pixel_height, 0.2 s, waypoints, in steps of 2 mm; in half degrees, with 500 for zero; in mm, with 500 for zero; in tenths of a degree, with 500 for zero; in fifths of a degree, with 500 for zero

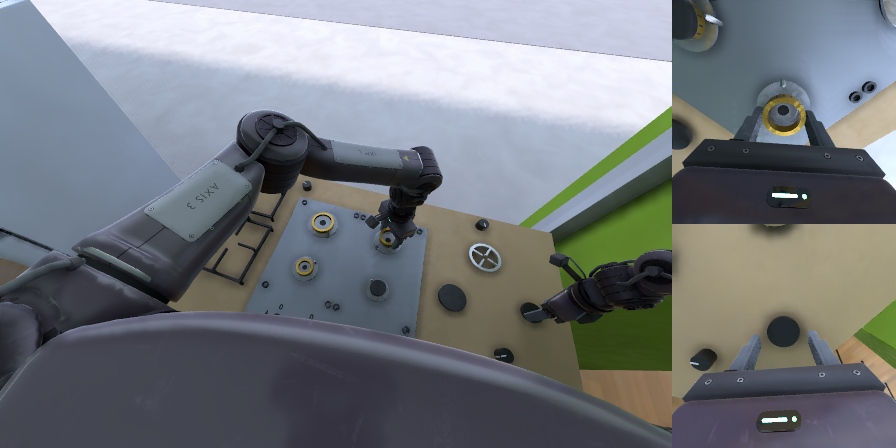R 534 631 126, 0 100 1, 90 0 44, 68. L 161 616 336, -1 100 0, -39 0 92, 59. Base. Head 10 58. Camera 1535, 0 85 53, 100 0 0

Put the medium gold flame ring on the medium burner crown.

R535310443500500500500 L388237456500500500495 B500500500 E500500
